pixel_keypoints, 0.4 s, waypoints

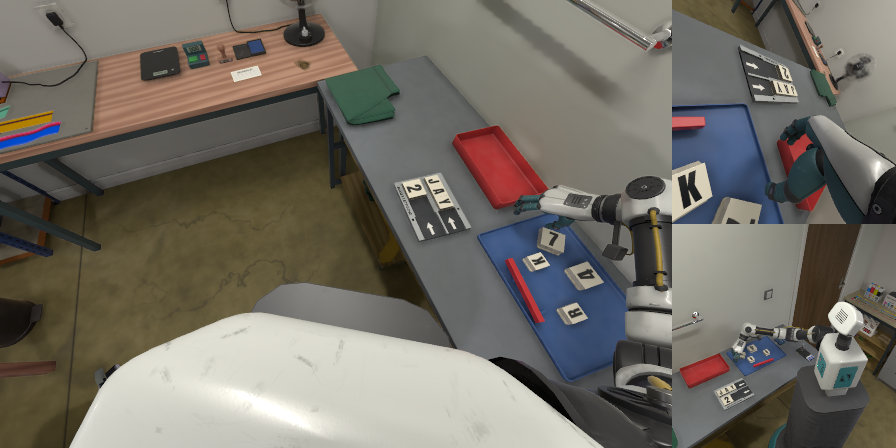R 534 -18 676, 13 25 96, -81 -53 24, 68, tips 15 6 124, 23 88 125, 6 89 125, -10 40 66, -22 39 59. Base. Head 10 62. Camera 683, -1 -45 -89

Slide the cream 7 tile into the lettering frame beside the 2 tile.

R770500474746518486713500478t500500500i500500500m500500500r500500500l500500500 B500500500
